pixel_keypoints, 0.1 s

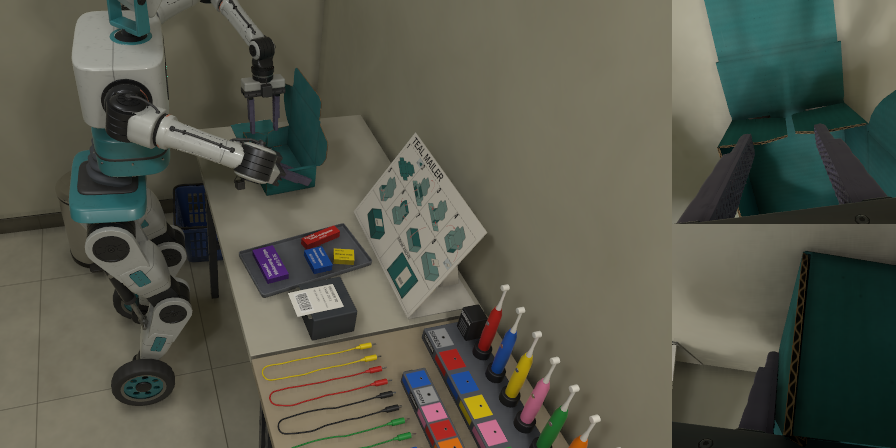R -94 -136 1928, 72 23 66, -41 -63 66, 12. L -229 -307 2030, -4 82 57, 92 -19 34, 64. Base. Camera 1997, 9 -75 -65

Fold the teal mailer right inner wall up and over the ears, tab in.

R436421505470439505467433502 L426310506440359507412364505 B500500500
